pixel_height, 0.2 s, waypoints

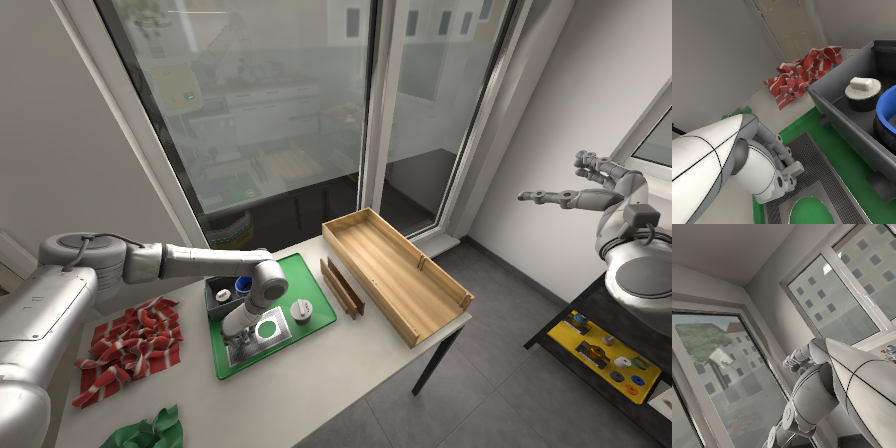R 394 208 385, -29 17 94, 87 -37 34, 104, tips 9 -10 133, 25 112 135, 7 113 135, -11 113 131. L -265 693 329, 0 100 0, 88 0 48, 9, tips 16 -36 134, 26 -60 136, 7 -61 135, -11 -44 67. Base. Camera 720, 0 64 77, 100 0 0

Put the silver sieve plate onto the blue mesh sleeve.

R555176513500500500500 L240328066500500500491t502479492i498510496m499508496r500500497 B500500500
